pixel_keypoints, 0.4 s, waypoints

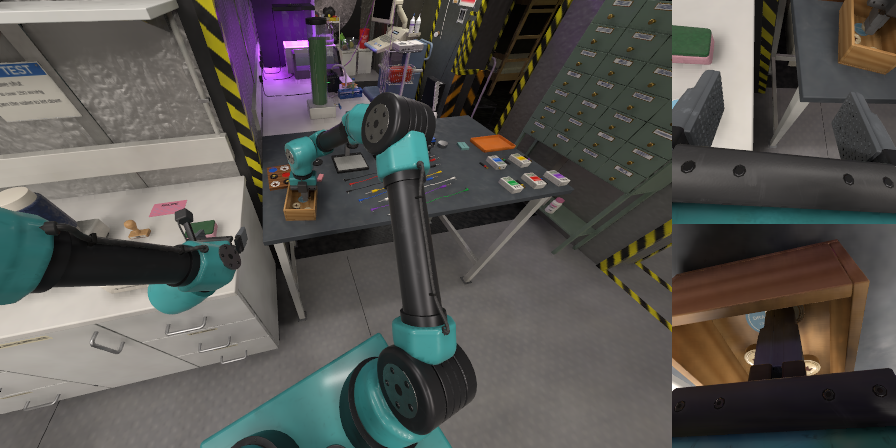R -118 -110 874, 0 65 76, 100 0 0, 0. L -294 33 580, -8 -42 90, 100 -7 6, 94. Camera 604, 0 -66 -75

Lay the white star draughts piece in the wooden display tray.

R464420497465459497470459497 L365557500
